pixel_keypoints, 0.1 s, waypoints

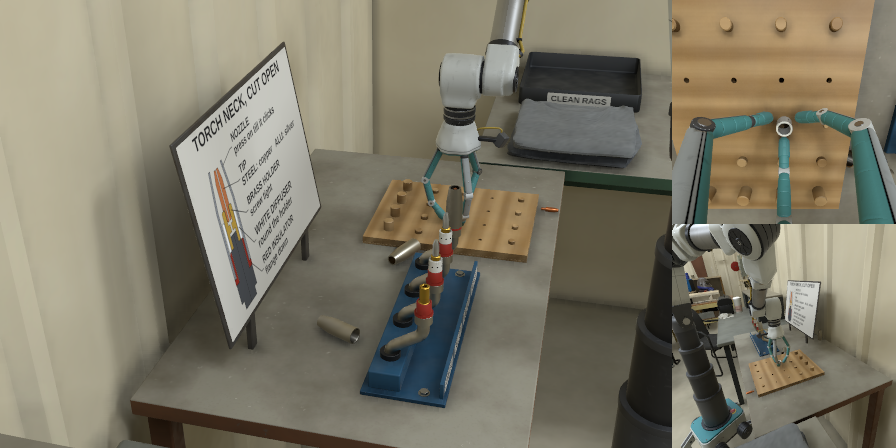R 237 -17 1764, 3 88 48, -72 35 -60, 33, tips 0 -23 199, 20 11 199, -19 11 199. Base. Camera 869, -2 -88 -48

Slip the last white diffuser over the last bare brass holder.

R620404500625480499610492502t500505500i496498500m504498500 B500500500
